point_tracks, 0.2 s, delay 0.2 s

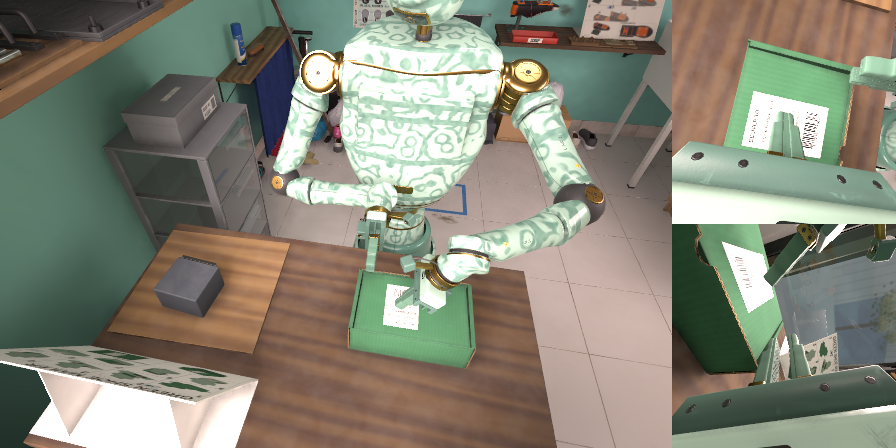R 83 96 917, -18 81 -56, -5 -58 -81, 14. L 146 175 854, -48 56 67, 19 -68 71, 0. Base. Camera 838, -1 -71 -70
0: (375.7, 222.8, 0.984)
1: (369.4, 266.7, 0.930)
2: (369.7, 259.7, 0.903)
10: (436.3, 276.2, 0.774)
11: (401.0, 297.9, 0.861)
12: (400.4, 305.3, 0.847)
base: (0.000, 0.000, 0.000)

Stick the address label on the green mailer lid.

0: (343.1, 212.1, 0.965)
1: (335.1, 259.6, 0.931)
2: (333.5, 249.8, 0.884)
10: (435.4, 277.8, 0.791)
11: (400.8, 298.7, 0.878)
12: (400.2, 306.0, 0.864)
